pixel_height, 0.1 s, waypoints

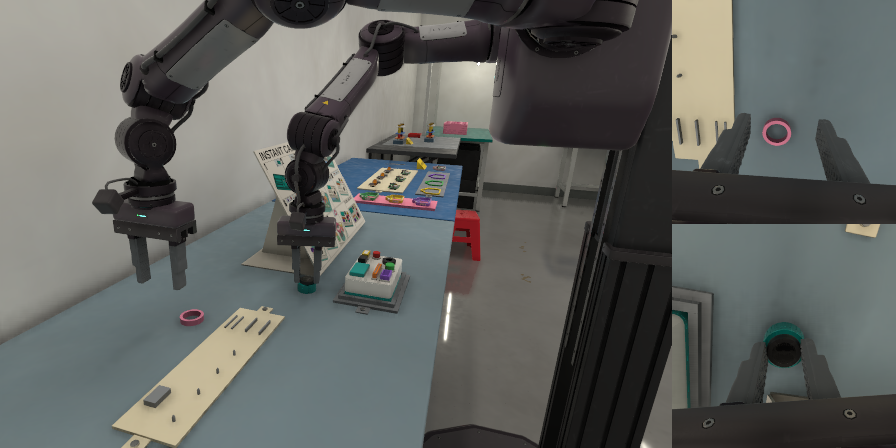R -49 361 772, 0 100 0, -100 0 4, 28. L -264 284 590, 0 100 1, -95 0 30, 56. Base. Camera 391, 1 31 95, 100 -3 0

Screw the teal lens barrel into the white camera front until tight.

R306275030500500500472 L161276108500500500500 B500500500
